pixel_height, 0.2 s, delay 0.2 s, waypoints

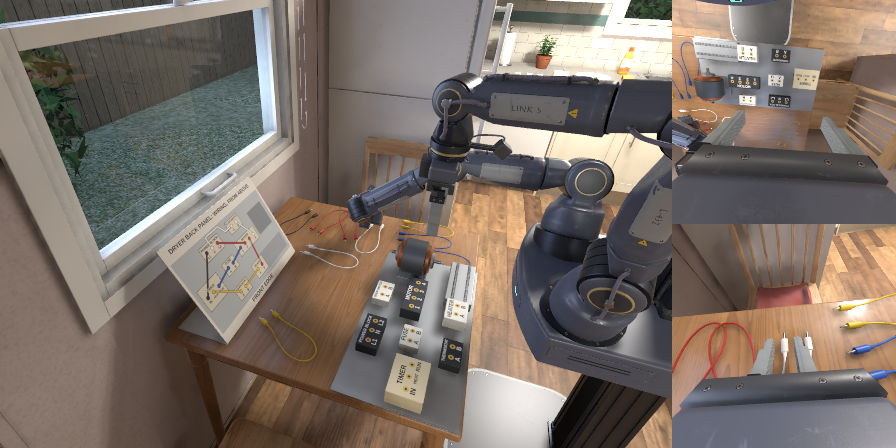R 146 800 1218, 27 64 72, 94 0 -35, 28. L 204 404 641, 0 100 0, -35 0 -94, 110. Base. Camera 837, 1 56 83, 100 -2 0

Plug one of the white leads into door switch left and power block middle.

R370222017501502499500 L436212433 B500500501
